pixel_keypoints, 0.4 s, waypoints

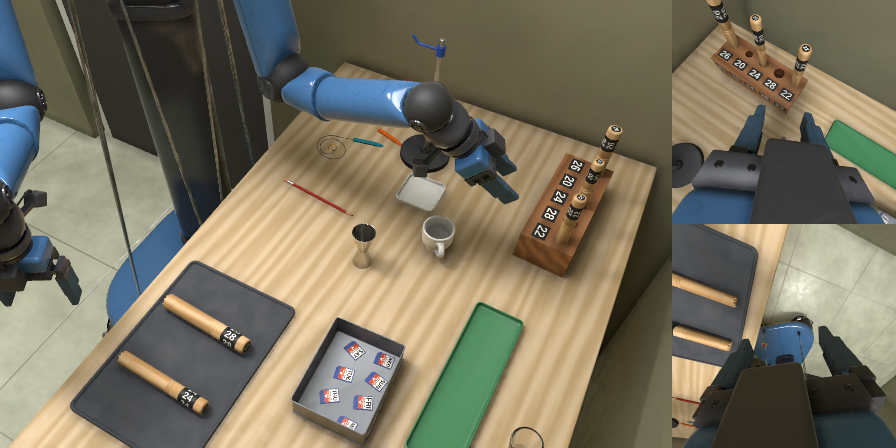R -464 111 994, 0 63 78, -100 2 -2, 94. L 294 -72 1084, 69 48 55, -11 81 -57, 52. Base. Camera 1793, 0 -63 -78

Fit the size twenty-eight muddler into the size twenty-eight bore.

R177536500 L561442472590533484596481483 B500500500
